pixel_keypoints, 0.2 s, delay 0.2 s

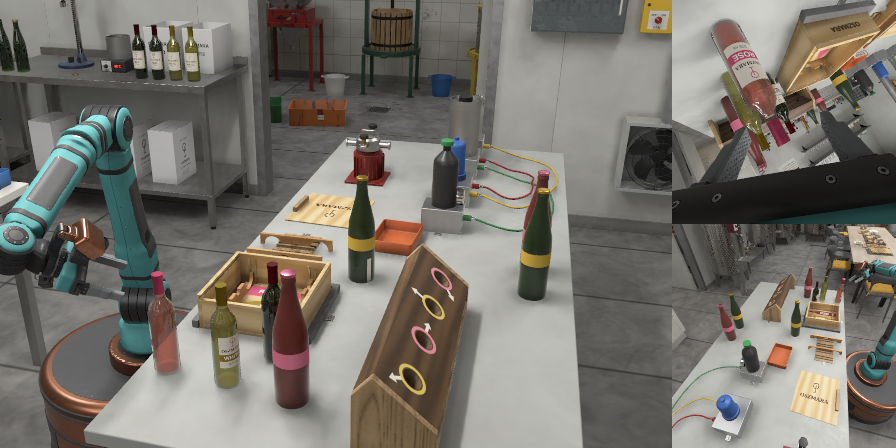R -464 119 1517, 84 31 44, -15 -64 75, 84. Base. Camera 938, 0 -92 -40

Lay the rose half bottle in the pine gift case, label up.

R235632537289657512296619521 B500500500
